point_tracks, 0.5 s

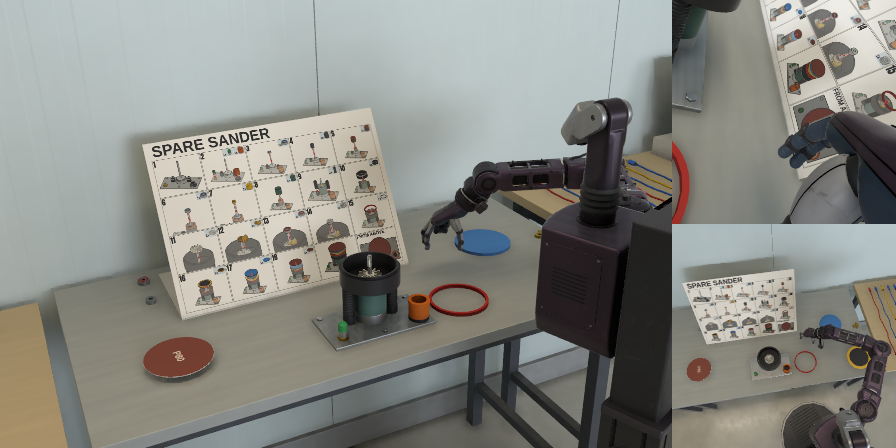R 265 53 1924, 3 92 39, -98 -5 21, 66, tips 13 0 105, 20 79 105, 5 79 105, -8 34 55, -18 33 50. Base. Camera 952, -4 -91 -42
0: (443.7, 198.9, 1.877)
1: (460.5, 245.5, 1.915)
2: (425.1, 243.4, 1.933)
3: (0.013, 0.000, 0.105)
4: (0.020, 0.079, 0.105)
5: (0.005, 0.079, 0.105)
6: (-0.008, 0.034, 0.055)
7: (-0.018, 0.033, 0.050)
base: (0.000, 0.000, 0.000)

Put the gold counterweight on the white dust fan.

0: (444.6, 198.7, 1.877)
1: (461.4, 245.3, 1.915)
2: (425.7, 243.2, 1.933)
3: (0.013, -0.001, 0.105)
5: (0.005, 0.080, 0.105)
7: (-0.018, 0.032, 0.050)
base: (-0.046, -0.125, 0.004)
